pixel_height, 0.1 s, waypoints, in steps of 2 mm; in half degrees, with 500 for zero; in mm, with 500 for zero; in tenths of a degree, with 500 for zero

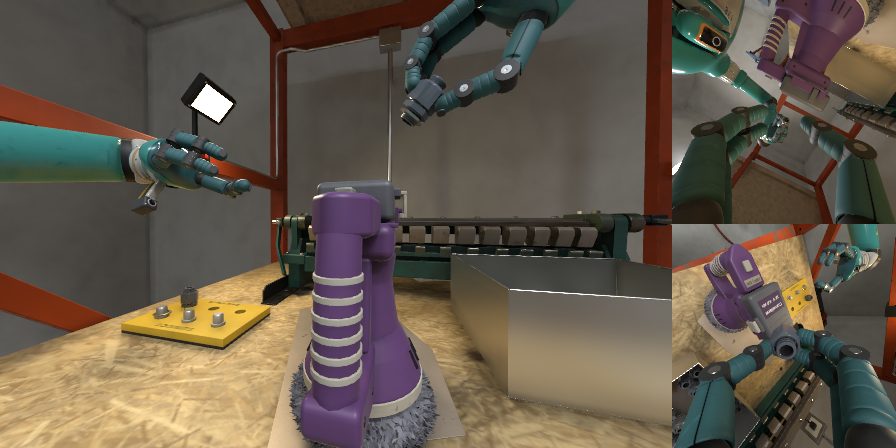R 107 -139 251, -63 71 30, -55 -69 48, 20, tips 0 -18 144, 12 21 147, -12 16 145. L -143 -61 300, 90 18 -40, 30 40 86, 36, tips 0 27 146, 12 -25 146, -12 -26 146. Base. Camera 1104, 0 1 100, 100 0 0

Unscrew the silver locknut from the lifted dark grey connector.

R388076625563453499485t500523489i500478491m500485494 L244146596464499483501t500500499i500500500m500500500 B500501501
